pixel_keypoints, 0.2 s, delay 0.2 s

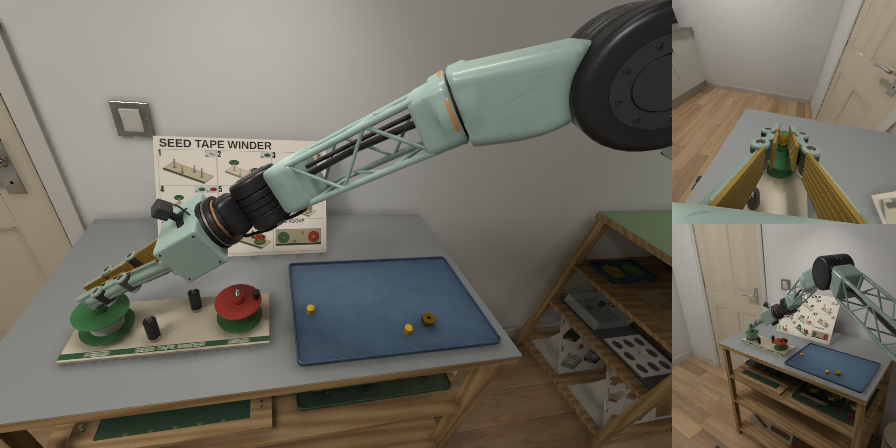R -414 117 551, -87 48 8, -24 -57 79, 17. Base. Camera 560, 10 -82 -56

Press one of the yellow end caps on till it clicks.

R321555508263609520268597496 B500500500
